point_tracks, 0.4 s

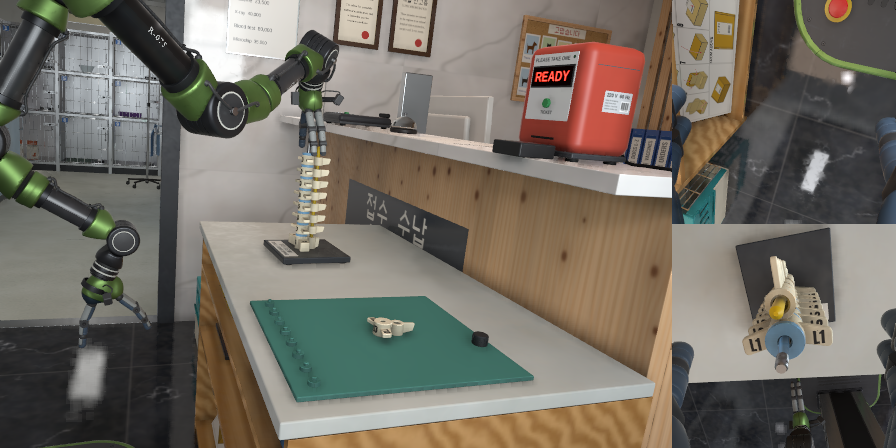R -66 -196 1344, -1 96 27, 32 26 -91, 126, tips 0 -75 145, 12 74 146, -12 74 147. L -534 260 1293, 13 94 31, -89 24 -38, 126, tips 0 75 145, 12 -74 147, -12 -74 147. Base. Camera 1118, 9 -97 -21
0: (308.7, 95.8, 1.311)
1: (301.1, 141.3, 1.410)
2: (317.4, 148.8, 1.277)
3: (0.000, -0.075, 0.145)
4: (0.012, 0.074, 0.146)
5: (-0.012, 0.074, 0.147)
10: (101.1, 285.7, 1.256)
11: (81.7, 340.6, 1.265)
12: (145.1, 321.3, 1.320)
13: (0.000, 0.075, 0.145)
14: (0.012, -0.074, 0.147)
15: (-0.012, -0.074, 0.147)
base: (0.000, 0.000, 0.000)

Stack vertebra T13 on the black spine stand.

0: (288.8, 90.9, 1.269)
1: (284.8, 138.8, 1.360)
2: (298.4, 144.8, 1.245)
3: (0.000, -0.062, 0.145)
4: (0.012, 0.062, 0.146)
5: (-0.012, 0.061, 0.147)
10: (101.1, 285.7, 1.256)
11: (81.7, 340.6, 1.265)
12: (145.2, 321.2, 1.320)
